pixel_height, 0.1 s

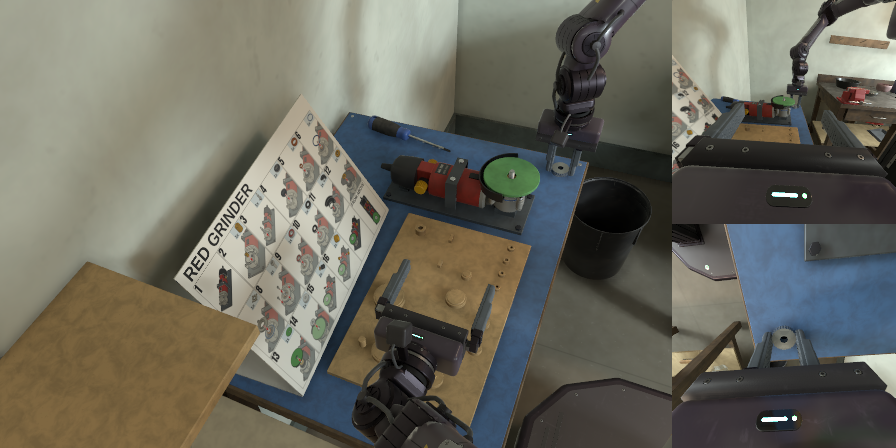R 356 883 879, 0 100 0, -90 0 43, 32. L 72 686 477, 44 0 90, 90 0 -44, 110. Base. Camera 898, -9 75 66, 99 12 0

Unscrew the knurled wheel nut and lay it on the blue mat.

R560166014499500500540 L444281212 B500500500
